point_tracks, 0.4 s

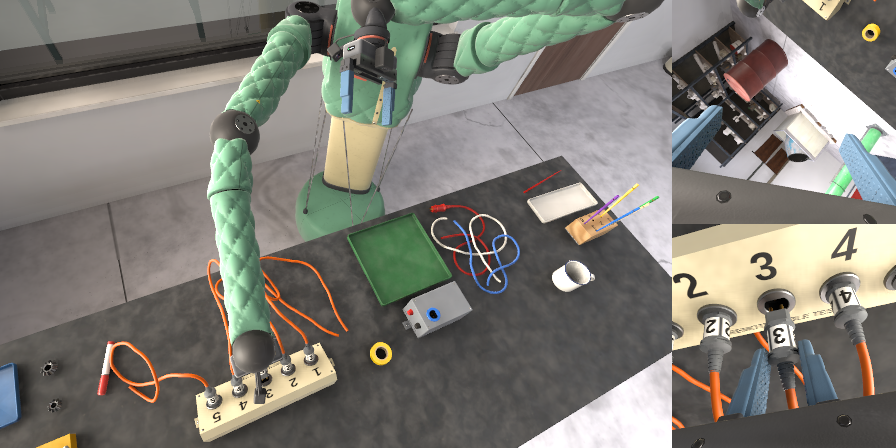R -195 355 950, -13 46 88, -91 30 -29, 27. L 63 -217 731, -5 100 5, 71 0 70, 110. Camera 1986, 11 -50 -86
0: (255.6, 355.7, 0.844)
1: (267.2, 358.8, 0.957)
2: (249.2, 366.5, 0.943)
10: (370.3, 49.8, 0.725)
11: (387.5, 118.8, 0.777)
12: (344.2, 105.0, 0.686)

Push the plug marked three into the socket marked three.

0: (257.6, 361.3, 0.852)
1: (263.2, 364.9, 0.961)
2: (255.6, 368.1, 0.955)
10: (370.4, 49.6, 0.725)
11: (387.7, 118.6, 0.777)
12: (344.3, 104.9, 0.686)
